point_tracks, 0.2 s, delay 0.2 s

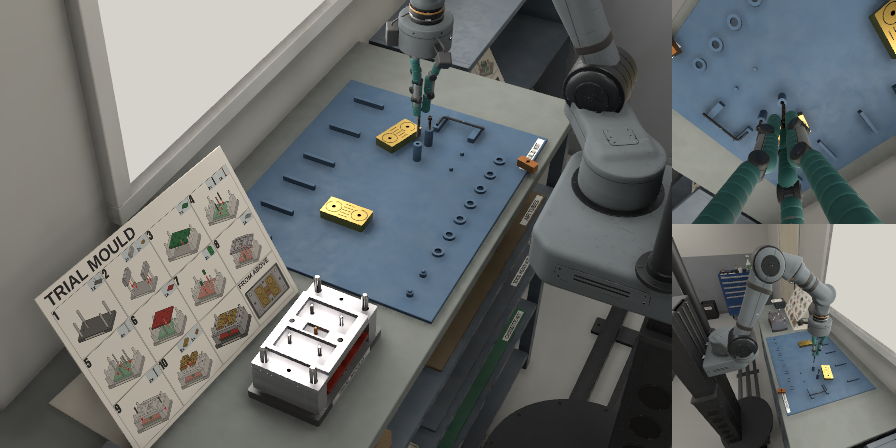R 162 -227 2020, -1 74 67, -48 59 -66, 8. Base. Camera 1331, -1 -74 -67
0: (422.6, 52.2, 1.940)
1: (421.8, 101.5, 2.030)
2: (415.6, 109.0, 2.011)
base: (0.000, 0.000, 0.000)

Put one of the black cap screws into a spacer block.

0: (408.3, 62.6, 1.863)
1: (407.7, 114.5, 1.950)
2: (403.0, 120.1, 1.937)
